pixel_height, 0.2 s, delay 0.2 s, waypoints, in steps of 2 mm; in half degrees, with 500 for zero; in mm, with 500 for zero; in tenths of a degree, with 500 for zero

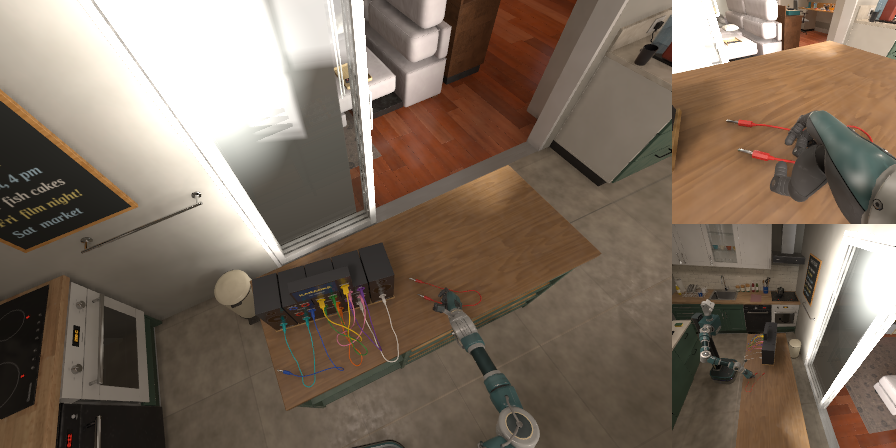R 242 1331 409, -48 83 29, 51 0 86, 15, tips 17 26 106, 17 68 108, 6 43 74, -10 40 66, -21 39 59. Base. Camera 2213, -12 84 53, 99 14 0

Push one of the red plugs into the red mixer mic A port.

R436299440500500500501t499500500i500500500m500500500r500500500l500500500 B500500500
